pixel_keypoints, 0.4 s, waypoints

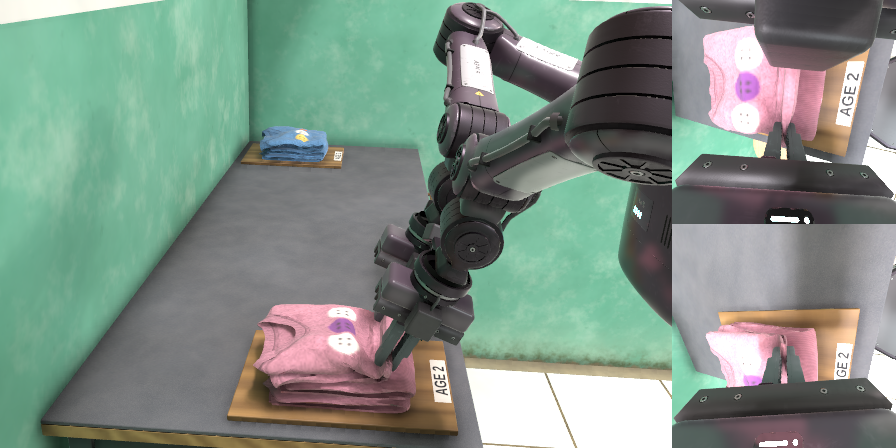R 72 129 933, -42 84 35, 91 40 11, 7. L 66 169 829, -40 77 49, 91 40 11, 7. Base. Camera 1317, 3 -93 -37

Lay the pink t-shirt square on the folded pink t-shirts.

R591537503549638504562646503 L600603505566711504550703505 B500500500
